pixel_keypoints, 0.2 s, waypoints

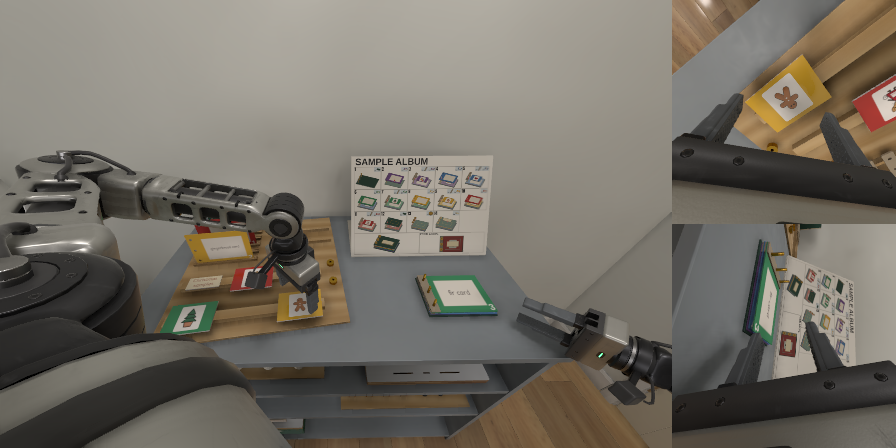R 406 187 475, -70 -27 66, -26 -76 -59, 50. L -85 152 496, 0 79 61, -72 -42 55, 92. Base. Camera 503, 0 -80 -60

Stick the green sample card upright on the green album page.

L422545485423580495444631476
